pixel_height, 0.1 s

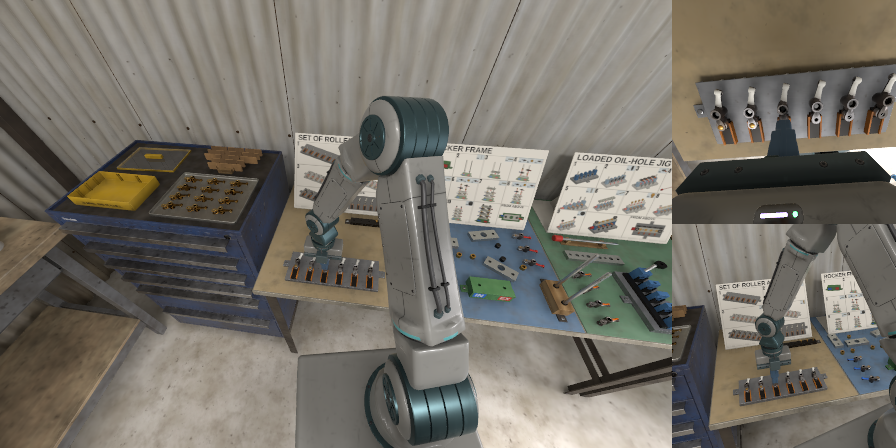R -36 703 451, 0 100 0, 99 0 -14, 0. Base. Head -4 48. Camera 756, 0 74 67, 100 0 0

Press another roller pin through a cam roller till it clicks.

R324265048500500500500 B500500500
